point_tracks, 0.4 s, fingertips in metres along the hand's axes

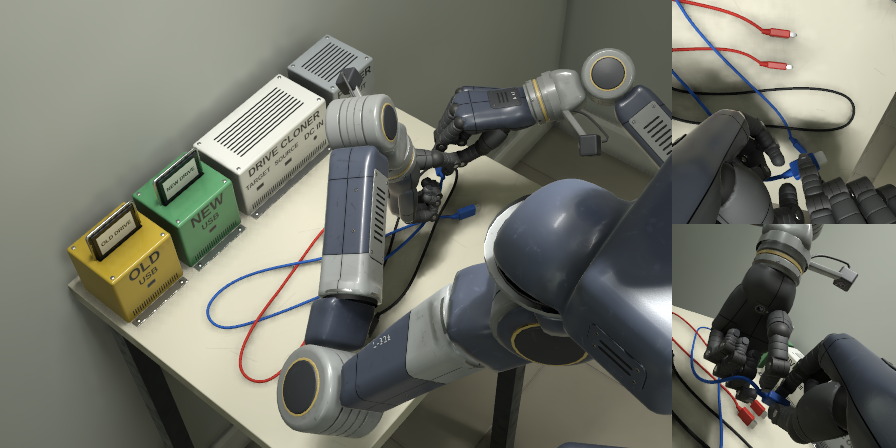R 144 -84 1326, -50 59 63, -86 -28 -42, 0, tips 15 39 124, 16 57 125, 6 45 62, -10 43 56, -22 42 51. L 150 -59 1318, 84 -2 54, 42 -60 -68, 9, tips 18 -30 107, 18 -64 108, 6 -44 75, -10 -40 66, -22 -39 60. Base. Camera 1112, -7 -62 -78
0: (496.7, 100.7, 1.250)
1: (448.7, 162.9, 1.330)
2: (436.5, 158.4, 1.322)
3 thumb: (0.015, 0.039, 0.124)
4 index: (0.016, 0.057, 0.125)
5 middle: (0.006, 0.045, 0.062)
6 ring: (-0.010, 0.043, 0.056)
7 little: (-0.022, 0.042, 0.051)
10: (373.9, 178.2, 1.253)
11: (453.2, 172.1, 1.308)
12: (442.3, 185.8, 1.328)
13 thumb: (0.018, -0.030, 0.107)
14 index: (0.018, -0.064, 0.108)
15 middle: (0.006, -0.044, 0.075)
16 ring: (-0.010, -0.040, 0.066)
17 little: (-0.022, -0.039, 0.060)
base: (0.000, 0.000, 0.000)

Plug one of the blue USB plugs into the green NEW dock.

0: (496.7, 100.7, 1.250)
1: (448.7, 163.0, 1.330)
2: (436.4, 158.4, 1.321)
3 thumb: (0.020, 0.062, 0.114)
4 index: (0.021, 0.032, 0.114)
5 middle: (0.006, 0.045, 0.063)
6 ring: (-0.011, 0.043, 0.056)
7 little: (-0.022, 0.042, 0.052)
10: (373.9, 178.3, 1.253)
11: (451.8, 173.9, 1.310)
12: (443.7, 184.1, 1.325)
13 thumb: (0.018, -0.035, 0.107)
14 index: (0.018, -0.057, 0.108)
15 middle: (0.006, -0.043, 0.074)
16 ring: (-0.010, -0.040, 0.067)
17 little: (-0.021, -0.039, 0.060)
